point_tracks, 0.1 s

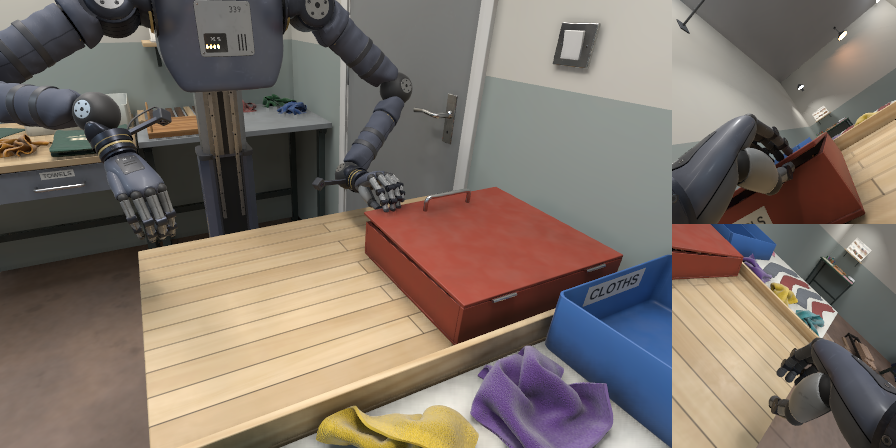R -310 5 734, 11 89 45, 67 27 -69, 27, tips 15 26 124, 21 68 126, 4 68 125, -12 69 122, -28 70 109. L 112 -30 938, 36 81 -47, -22 56 80, 8, tips 15 -40 122, 21 -63 126, 4 -63 125, -12 -63 122, -28 -64 109. Base. Camera 1304, 1 -89 -46
0: (139.7, 161.7, 0.680)
1: (156.5, 222.2, 0.751)
2: (166.6, 229.5, 0.718)
3: (0.015, 0.026, 0.124)
4: (0.021, 0.068, 0.126)
5: (0.004, 0.068, 0.125)
6: (-0.012, 0.069, 0.122)
7: (-0.028, 0.070, 0.109)
10: (363.5, 170.4, 0.994)
11: (382.1, 213.3, 0.949)
12: (386.0, 206.0, 0.926)
13: (0.015, -0.040, 0.122)
14: (0.021, -0.063, 0.126)
15: (0.004, -0.063, 0.125)
16: (-0.012, -0.063, 0.122)
17: (-0.028, -0.064, 0.109)
base: (0.000, 0.000, 0.000)

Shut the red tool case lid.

0: (139.9, 162.2, 0.680)
1: (156.7, 222.6, 0.750)
2: (166.8, 230.0, 0.718)
7: (-0.027, 0.070, 0.110)
10: (363.8, 170.4, 0.993)
11: (381.8, 214.6, 0.952)
12: (386.9, 204.9, 0.922)
13: (0.015, -0.029, 0.125)
14: (0.021, -0.062, 0.125)
15: (0.004, -0.062, 0.126)
16: (-0.012, -0.062, 0.122)
base: (0.000, 0.000, -0.001)
